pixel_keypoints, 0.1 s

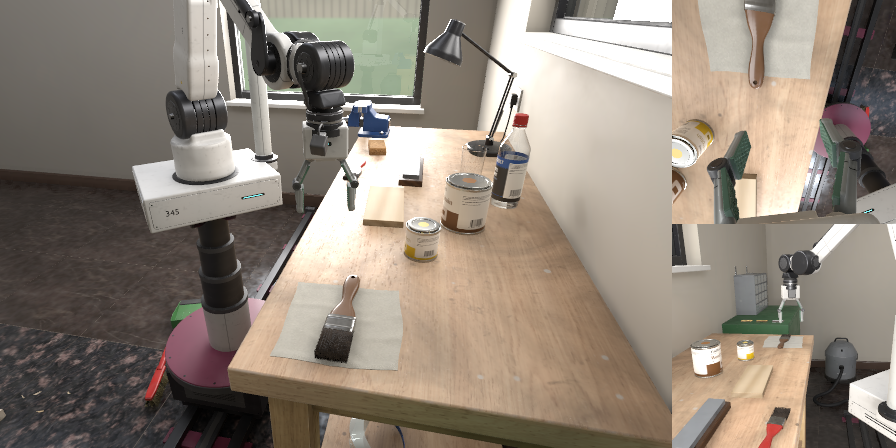R -19 -35 775, 0 88 47, -100 4 -8, 82. Base. Camera 479, 0 -89 -46

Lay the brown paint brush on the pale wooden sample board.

R501416451526511444476509463 B500500500
